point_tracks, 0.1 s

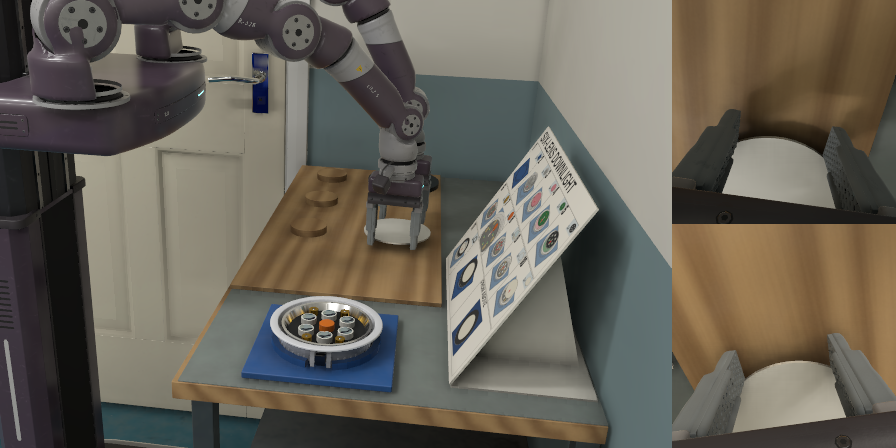R 105 28 1387, -4 94 35, -98 -11 18, 69. L 134 -19 1510, -5 93 37, 98 12 -18, 68. Base. Camera 553, 4 -93 -36
0: (395.7, 176.3, 1.345)
1: (415.3, 240.8, 1.379)
2: (367.9, 235.5, 1.395)
10: (406.2, 156.5, 1.466)
11: (423.3, 216.1, 1.502)
12: (379.9, 211.0, 1.518)
base: (0.000, 0.000, 0.000)

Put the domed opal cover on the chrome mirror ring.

0: (396.0, 175.8, 1.351)
1: (415.2, 239.7, 1.387)
2: (368.6, 234.5, 1.402)
10: (405.6, 158.2, 1.462)
11: (422.8, 218.0, 1.497)
12: (379.4, 213.3, 1.512)
